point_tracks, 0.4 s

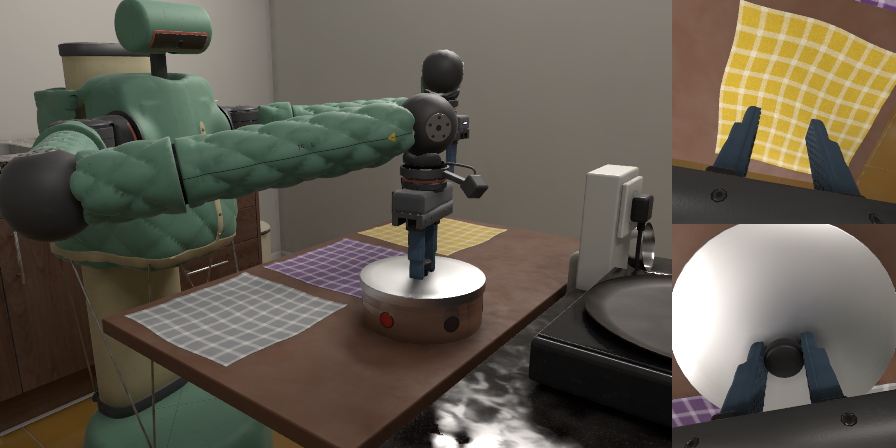R 129 64 843, 2 97 25, -54 22 -81, 29. L 222 -112 1217, 2 97 26, -75 -16 64, 40. Base. Camera 1146, -2 -97 -26
0: (423.1, 186.5, 0.812)
1: (428.1, 261.2, 0.862)
2: (414.4, 270.5, 0.823)
10: (440.0, 114.4, 1.185)
11: (426.4, 169.7, 1.236)
12: (450.5, 172.5, 1.198)
base: (0.000, 0.000, 0.000)

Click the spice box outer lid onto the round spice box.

0: (422.8, 199.8, 0.818)
1: (423.6, 276.0, 0.857)
2: (418.0, 280.0, 0.841)
10: (440.2, 114.5, 1.185)
11: (426.5, 169.8, 1.235)
12: (450.7, 172.6, 1.197)
